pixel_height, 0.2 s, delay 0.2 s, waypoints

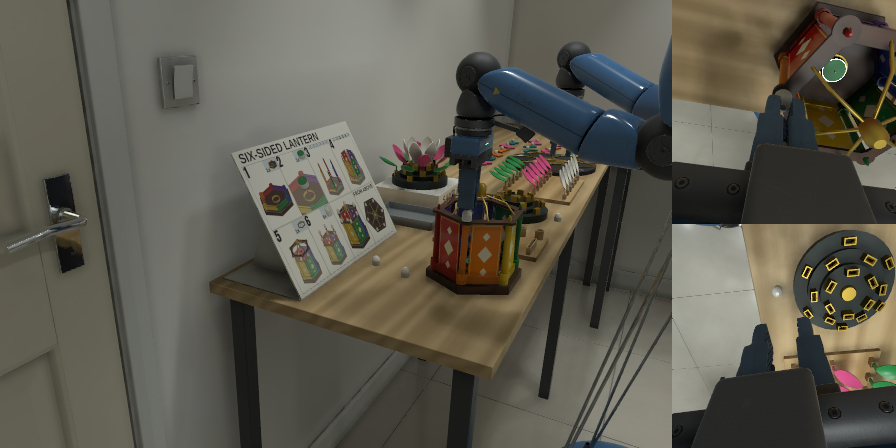R 564 298 1366, 0 100 -1, -90 0 44, 24. L 241 304 968, 0 100 0, 51 0 86, 8. Base. Camera 489, 0 34 94, 100 0 0

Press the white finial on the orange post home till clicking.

R560150191501500501500 L466200184500500500492 B500500500
